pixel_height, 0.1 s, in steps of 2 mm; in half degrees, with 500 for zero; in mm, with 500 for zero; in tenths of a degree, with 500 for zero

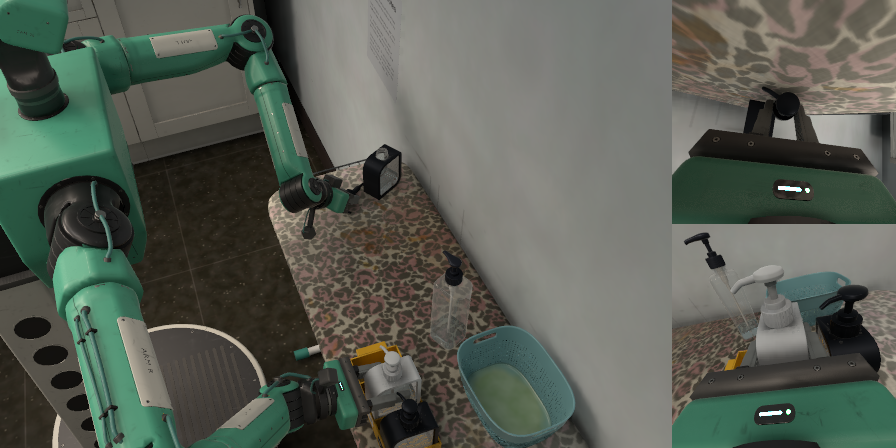R 43 1046 615, 93 19 30, 31 1 -95, 50. L -40 1131 1177, 47 65 60, -79 1 62, 31. Base. Camera 1882, -4 72 69, 100 6 0

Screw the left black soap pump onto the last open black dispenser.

R395383413500500500490 L345193381498500502490 B500500500
